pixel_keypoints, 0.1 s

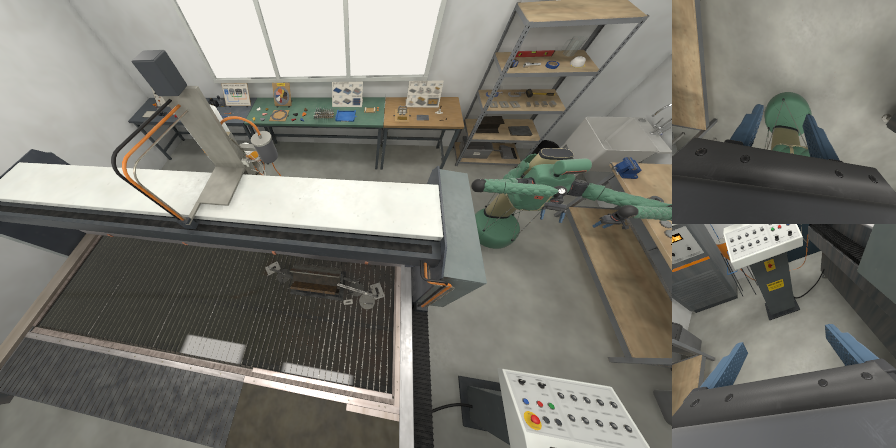R 1594 -33 1660, -19 98 8, -95 -21 22, 109. L 2030 18 1724, 9 50 86, -99 -8 14, 56. Base. Camera 1934, -9 -49 -86

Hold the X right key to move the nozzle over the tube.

R717468500 L776490500 B533502499
